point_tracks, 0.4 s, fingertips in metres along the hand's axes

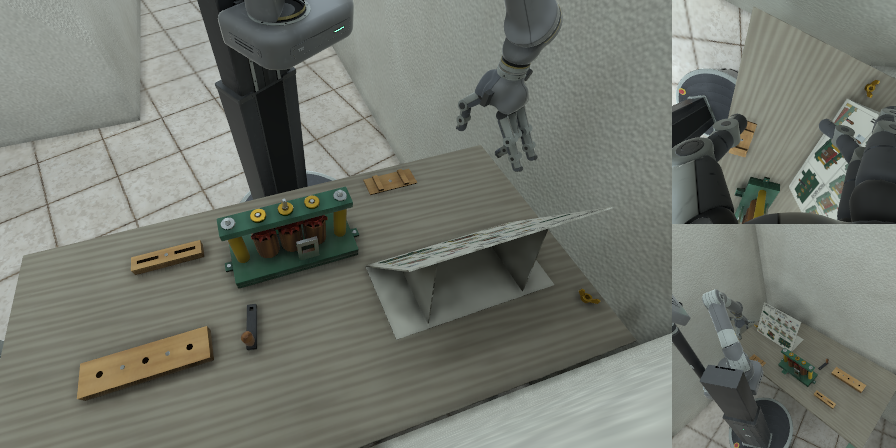R 373 -223 877, 0 57 82, 60 66 -45, 100, tips 0 -63 176, 30 123 159, 0 60 178, -30 125 157. Base. Camera 781, 0 -56 -83
0: (499.3, 94.4, 0.779)
1: (462.7, 123.4, 0.905)
2: (500.0, 148.7, 0.850)
3 thumb: (0.000, -0.063, 0.176)
4 index: (0.030, 0.123, 0.159)
5 middle: (0.000, 0.060, 0.178)
6 ring: (-0.030, 0.125, 0.157)
base: (0.000, 0.000, 0.000)

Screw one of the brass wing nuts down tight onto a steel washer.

0: (499.4, 94.4, 0.779)
1: (462.8, 123.3, 0.905)
2: (499.8, 148.6, 0.851)
3 thumb: (0.000, -0.062, 0.176)
4 index: (0.030, 0.125, 0.156)
base: (0.109, 0.001, 0.020)
